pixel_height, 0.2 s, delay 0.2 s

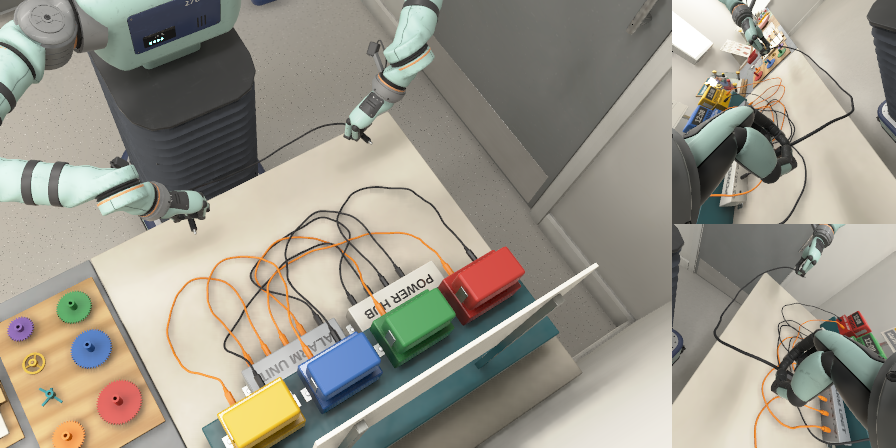R -178 1153 524, -1 100 0, 97 1 24, 0, tips 14 33 90, 16 44 92, 5 38 53. L 135 1153 720, 0 100 1, 67 -1 74, 0, tips 14 -32 90, 16 -44 92, 5 -38 53. Base. Camera 1290, 7 91 41, 100 -8 0

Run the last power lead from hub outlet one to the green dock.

R204215138499470499501t504521485i505480483m500500500 L352140137498527500501t504479486i505520483m500500500 B500500500
